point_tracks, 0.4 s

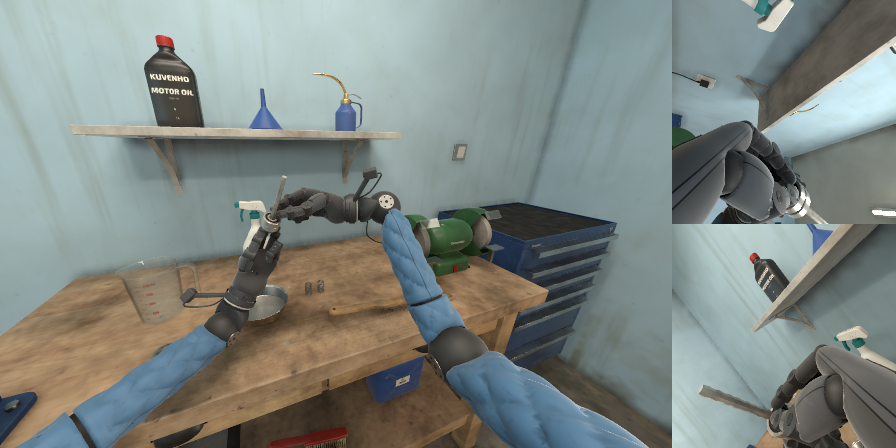R -114 -25 457, -80 35 -49, -60 -42 68, 0, tips 16 38 123, 24 53 125, 6 44 75, -13 40 66. L -149 14 470, 40 -81 -43, -21 38 -90, 3, tips 19 -38 122, 24 -53 123, 6 -61 124, -14 -43 57. Head -20 19. Camera 1324, 0 -94 -33
0: (327.3, 193.7, 0.515)
1: (281.5, 212.7, 0.450)
2: (277.2, 209.0, 0.464)
3: (0.016, 0.038, 0.123)
4: (0.024, 0.053, 0.125)
5: (0.006, 0.044, 0.075)
6: (-0.013, 0.040, 0.066)
10: (250.7, 270.6, 0.522)
11: (261.3, 231.9, 0.460)
12: (266.8, 227.4, 0.481)
13: (0.019, -0.038, 0.122)
14: (0.024, -0.053, 0.123)
15: (0.006, -0.061, 0.124)
16: (-0.014, -0.043, 0.057)
head: (-0.349, 0.329)

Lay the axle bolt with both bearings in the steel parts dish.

0: (327.1, 193.8, 0.515)
1: (282.8, 214.2, 0.444)
2: (275.4, 207.7, 0.468)
3: (0.016, 0.025, 0.123)
4: (0.025, 0.067, 0.125)
6: (-0.013, 0.041, 0.066)
10: (250.9, 270.4, 0.522)
11: (262.0, 231.2, 0.461)
12: (266.7, 227.4, 0.479)
13: (0.018, -0.056, 0.115)
14: (0.024, -0.050, 0.121)
15: (0.006, -0.046, 0.117)
16: (-0.013, -0.042, 0.056)
